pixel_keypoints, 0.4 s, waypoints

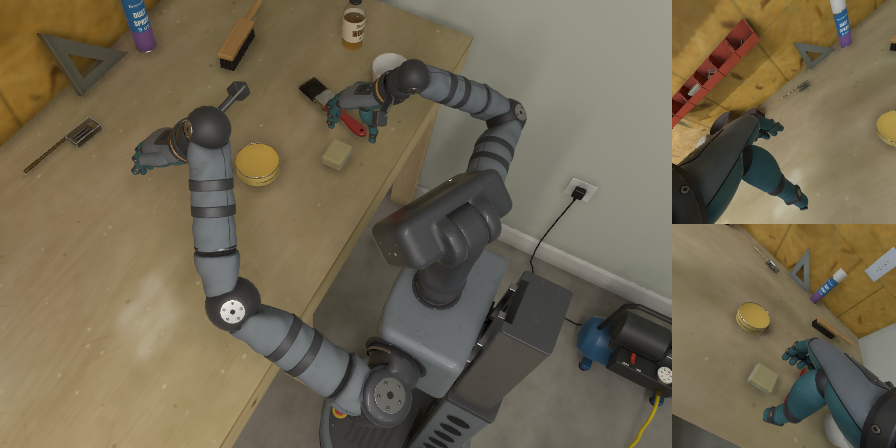R 35 -204 1250, -3 51 86, -89 -41 20, 79, tips 15 0 124, 21 94 125, 4 94 125, -13 95 122, -28 96 107. L -269 -88 1001, -3 51 86, 88 43 -22, 96, tips 15 12 123, 21 -106 124, 4 -106 125, -13 -107 122, -28 -104 102. Camera 1101, 4 -51 -86

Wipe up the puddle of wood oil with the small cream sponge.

done
